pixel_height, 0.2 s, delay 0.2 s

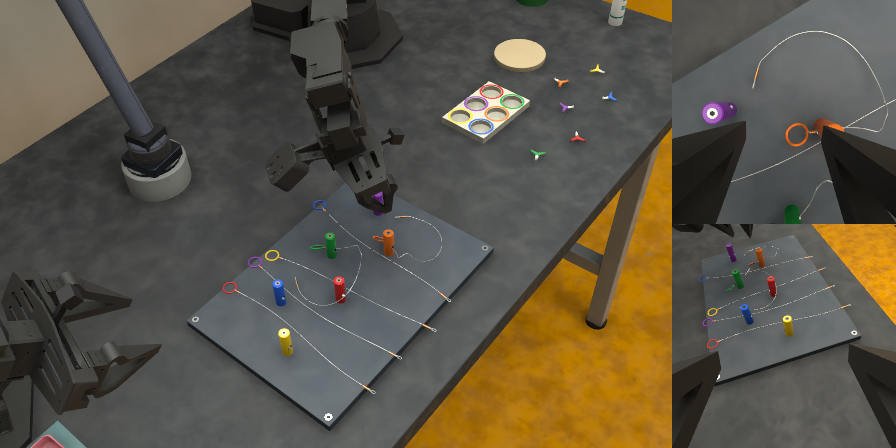R -247 626 465, 65 58 49, 57 6 -82, 66. L 7 742 752, 26 96 7, 27 0 -96, 39. Camera 819, -5 72 69, 100 7 0

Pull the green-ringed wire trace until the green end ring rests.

R132327193500500500500 L363198079501531493500
